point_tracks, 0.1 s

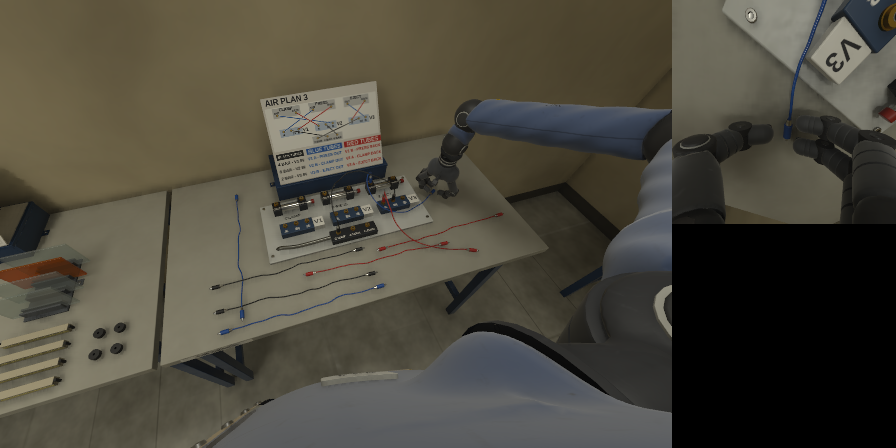R 391 -131 1100, 6 46 88, -78 -53 33, 24, tips 0 -24 158, 15 23 160, -15 22 160. Base. Head -16 53. Camera 830, 0 -59 -80
0: (441.5, 171.0, 0.994)
1: (438.1, 192.7, 1.093)
2: (428.2, 187.3, 1.107)
3: (0.000, -0.024, 0.158)
4: (0.015, 0.023, 0.160)
5: (-0.015, 0.022, 0.160)
base: (0.000, 0.000, 0.000)
head: (-0.287, 0.929)

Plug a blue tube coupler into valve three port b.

0: (440.9, 171.6, 0.996)
1: (437.6, 193.1, 1.095)
2: (427.7, 187.7, 1.110)
5: (-0.015, 0.023, 0.160)
head: (-0.286, 0.929)
